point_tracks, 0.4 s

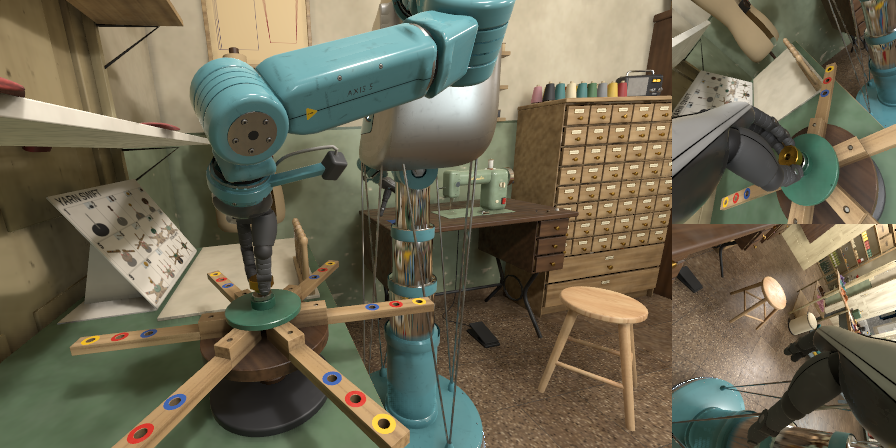R 227 -41 1175, 2 100 -5, 100 -2 2, 96, tips 15 -12 123, 21 106 124, 4 106 125. L -99 71 413, 6 97 24, 39 20 -90, 24, tips 16 -28 124, 24 -67 126, 7 -66 125. Base. Camera 329, -5 -97 -24
0: (394.7, 180.4, 1.181)
1: (380.1, 212.4, 1.174)
2: (411.0, 211.9, 1.177)
3: (0.015, -0.012, 0.123)
4: (0.021, 0.106, 0.124)
5: (0.004, 0.106, 0.125)
10: (248.8, 186.2, 0.385)
11: (262.8, 283.3, 0.393)
12: (256.9, 271.6, 0.433)
13: (0.016, -0.028, 0.124)
14: (0.024, -0.067, 0.126)
15: (0.007, -0.066, 0.125)
base: (0.000, 0.000, 0.000)

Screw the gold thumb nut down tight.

0: (394.7, 180.4, 1.181)
1: (380.2, 212.4, 1.174)
2: (411.0, 211.9, 1.177)
10: (248.3, 185.3, 0.384)
11: (253.6, 280.9, 0.400)
12: (265.3, 272.1, 0.426)
13: (0.017, -0.042, 0.120)
14: (0.023, -0.058, 0.123)
15: (0.006, -0.060, 0.123)
